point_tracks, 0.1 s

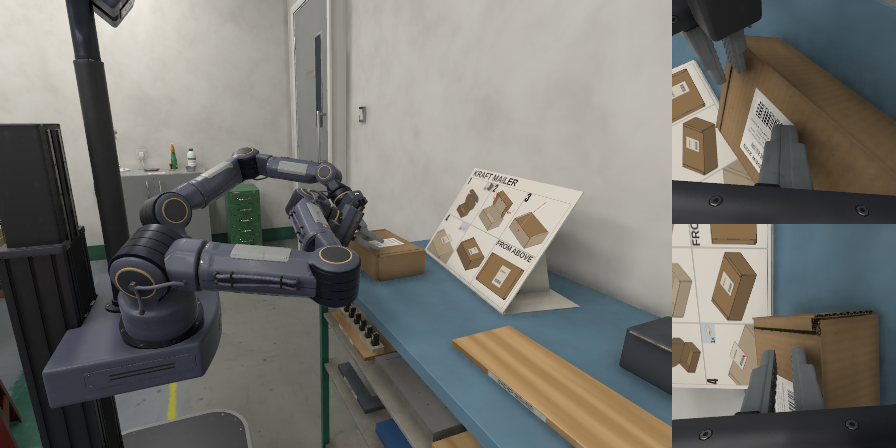R 109 52 999, 87 44 20, -46 89 4, 12. L 87 30 1091, 49 81 -34, -45 56 69, 0. Base. Camera 406, 0 -96 -26
0: (336.4, 222.4, 0.975)
1: (378.8, 237.1, 0.998)
2: (373.1, 247.9, 1.000)
10: (344.5, 200.8, 1.132)
11: (363.2, 235.2, 1.098)
12: (366.8, 231.5, 1.085)
base: (0.000, 0.000, 0.000)

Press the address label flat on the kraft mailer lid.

0: (335.3, 212.8, 0.960)
1: (378.5, 227.9, 0.984)
2: (371.9, 240.1, 0.985)
10: (341.8, 191.7, 1.127)
11: (359.0, 227.6, 1.099)
12: (365.2, 220.9, 1.075)
